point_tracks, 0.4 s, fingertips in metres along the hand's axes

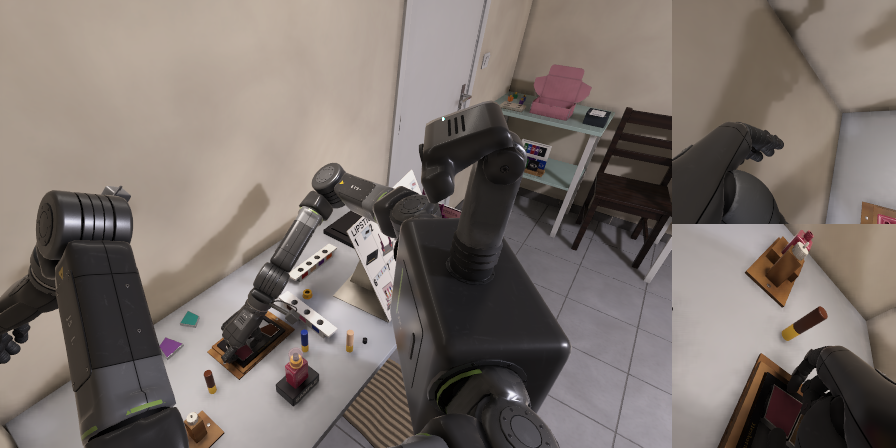R -240 335 1022, -11 75 66, -69 42 -59, 25, tips 17 19 107, 17 73 107, 6 45 63, -10 43 56, -22 42 51. L -367 153 527, -2 82 58, 100 -1 4, 96, tips 15 12 123, 21 -106 124, 4 -106 125, -13 -107 122, -28 -104 102. Base. Camera 1732, 1 -81 -58
0: (240.4, 325.3, 0.943)
1: (249.7, 346.7, 1.035)
2: (235.4, 357.2, 1.009)
3 thumb: (0.017, 0.019, 0.107)
4 index: (0.017, 0.073, 0.107)
5 middle: (0.006, 0.045, 0.063)
6 ring: (-0.010, 0.043, 0.056)
7 little: (-0.022, 0.042, 0.051)
10: (21.5, 270.7, 0.458)
11: (105.5, 336.6, 0.530)
12: (16.6, 338.5, 0.525)
13 thumb: (0.015, 0.012, 0.123)
14 index: (0.021, -0.106, 0.124)
15 middle: (0.004, -0.106, 0.125)
16 ring: (-0.013, -0.107, 0.122)
17 little: (-0.028, -0.104, 0.102)
base: (0.000, 0.000, 0.000)

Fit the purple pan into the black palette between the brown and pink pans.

0: (231.1, 313.0, 0.921)
1: (241.8, 335.0, 1.016)
2: (225.5, 346.8, 0.986)
3 thumb: (0.016, 0.016, 0.107)
4 index: (0.016, 0.077, 0.108)
5 middle: (0.006, 0.045, 0.069)
6 ring: (-0.010, 0.041, 0.060)
7 little: (-0.022, 0.041, 0.054)
10: (21.5, 270.6, 0.458)
11: (105.6, 336.5, 0.530)
12: (16.7, 338.4, 0.525)
